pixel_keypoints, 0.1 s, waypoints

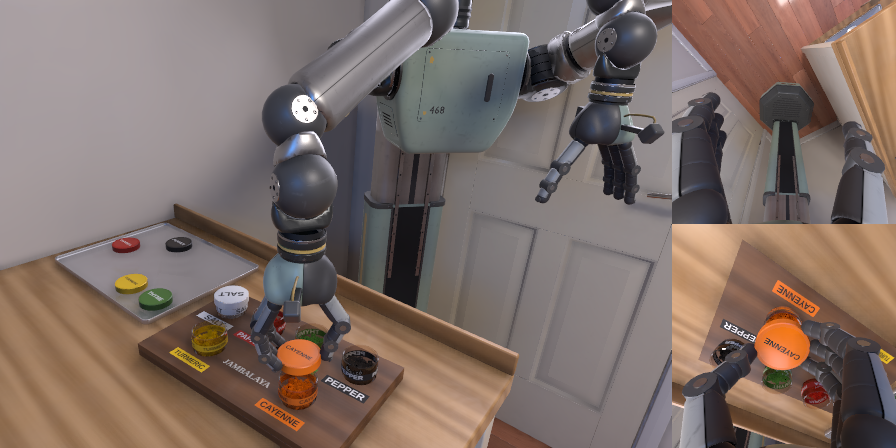R -51 169 615, -6 92 39, -100 -4 -6, 55, tips 0 -38 145, 23 27 146, 0 35 146, -23 25 147. L 411 -53 756, -5 92 39, -97 5 -23, 126, tips 0 76 145, 23 -74 147, 0 -74 147, -23 -74 147. Base. Camera 502, 5 -92 -39

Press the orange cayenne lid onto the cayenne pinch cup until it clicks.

R464584503483700502439698503t500513498i500492498m500494499r500492498 L764343500 B500500500
